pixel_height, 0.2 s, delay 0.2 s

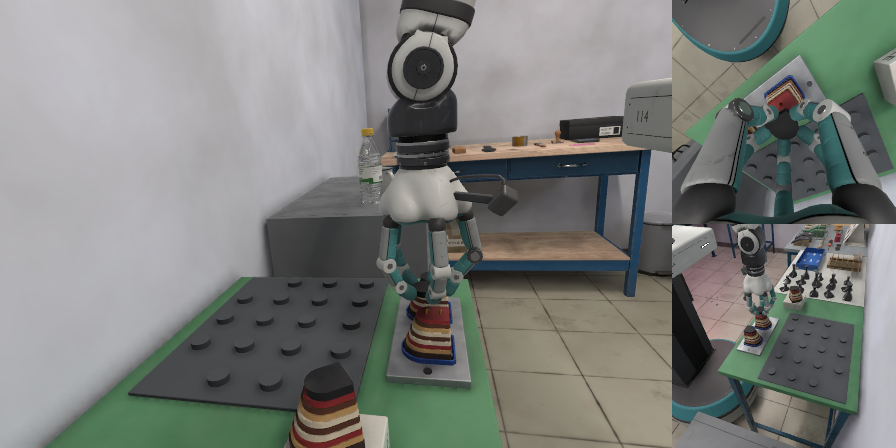R 96 208 456, 0 100 1, -97 0 24, 32, tips 0 -24 147, 23 -8 146, 14 19 146, -14 19 146, -23 -7 146. Base. Camera 303, -2 26 97, 100 9 0

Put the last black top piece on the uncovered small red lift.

R431296081499499500485t500507497i492501497m495494497r505494497l508501497 B500500500
